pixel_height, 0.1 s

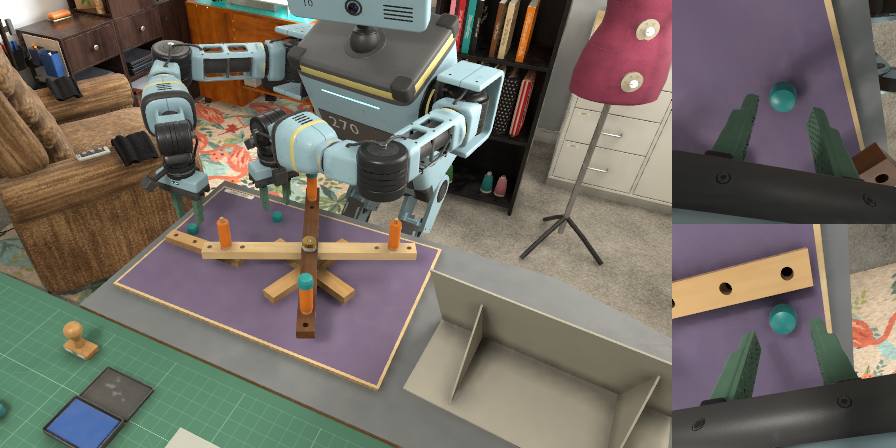R -342 737 959, -1 100 0, -91 0 42, 45. L -140 736 1012, 0 100 0, 86 0 51, 45. Base. Camera 798, 1 62 78, 100 -1 0

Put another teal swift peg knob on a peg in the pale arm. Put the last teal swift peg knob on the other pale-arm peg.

R190219044500500500500 L276207046
